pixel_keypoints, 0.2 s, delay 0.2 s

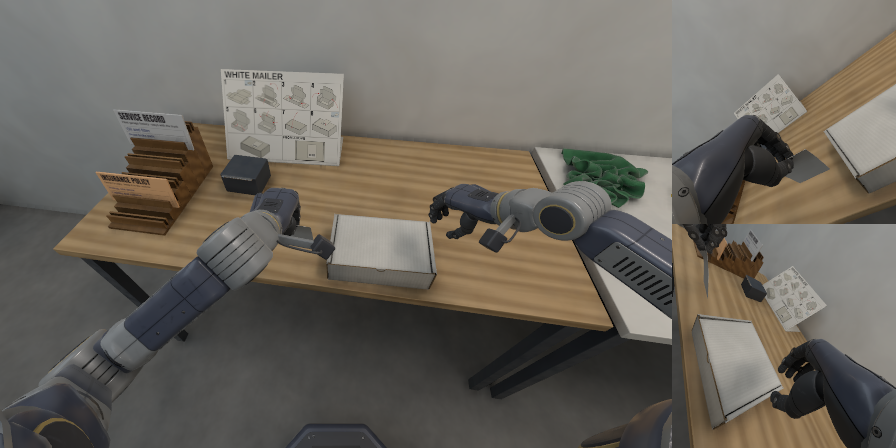R 230 3 615, -9 49 87, -55 -75 37, 29, tips 15 25 124, 21 70 125, 4 70 125, -12 68 122, -28 69 109. L -87 0 584, 4 33 94, -11 94 -33, 0, tips 15 -39 123, 20 -50 125, 4 -52 124, -12 -47 121, -28 -50 109. Base. Head 0 49. Camera 1439, 0 -66 -75

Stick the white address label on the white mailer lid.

R638426566621491548606479536t500508499i500495500m500496500r500497500l500496500 L515453537515489537516475534t500493498i500506498m500502499r500499500l500500500 B500500500
